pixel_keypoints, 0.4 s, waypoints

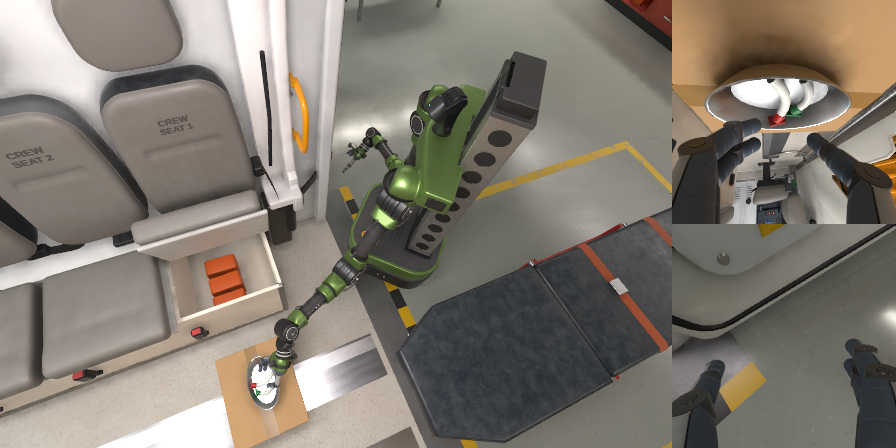R 69 -381 2056, -58 33 74, 24 -81 54, 126, tips 0 -75 146, 12 74 147, -12 74 147. L -278 607 1333, -55 69 47, 45 72 -53, 49, tips 0 34 146, 12 -33 147, -12 -33 147. Camera 1774, 7 -47 -88

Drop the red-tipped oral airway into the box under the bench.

R523392500 L441708538432745534425717538t500500500i500500500m500500500
